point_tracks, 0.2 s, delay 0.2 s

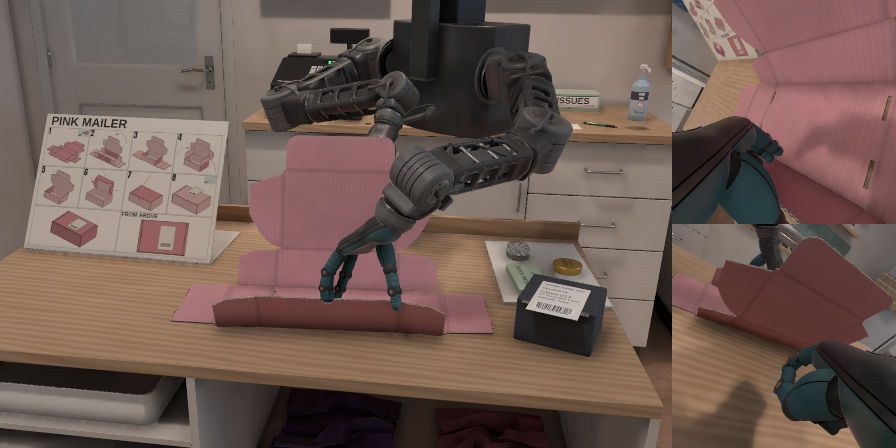R 91 -77 1456, -4 95 30, -52 24 -82, 0, tips 32 78 94, 29 110 122, 5 41 64, -10 38 59. L 46 120 1080, -2 100 4, 81 5 -59, 96, tips 15 12 123, 21 -106 124, 4 -106 125, -12 -106 122. Base. Camera 547, 0 -94 -34
0: (380.3, 132.2, 1.420)
1: (379.3, 186.6, 1.464)
2: (375.0, 188.4, 1.448)
3: (0.032, 0.078, 0.094)
4: (0.029, 0.110, 0.122)
5: (0.005, 0.041, 0.064)
6: (-0.010, 0.038, 0.059)
10: (365.7, 222.8, 1.075)
11: (394.8, 301.8, 1.046)
12: (334.5, 293.8, 1.115)
13: (0.015, 0.012, 0.123)
14: (0.021, -0.106, 0.124)
15: (0.004, -0.106, 0.125)
16: (-0.012, -0.106, 0.122)
base: (0.000, 0.000, 0.000)

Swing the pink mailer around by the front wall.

0: (380.2, 132.3, 1.420)
1: (379.2, 186.7, 1.464)
2: (374.9, 188.5, 1.448)
4: (0.029, 0.109, 0.122)
5: (0.005, 0.040, 0.065)
10: (363.7, 232.9, 1.085)
11: (394.4, 310.9, 1.060)
12: (330.9, 303.6, 1.118)
14: (0.021, -0.106, 0.125)
15: (0.004, -0.107, 0.125)
16: (-0.012, -0.107, 0.122)
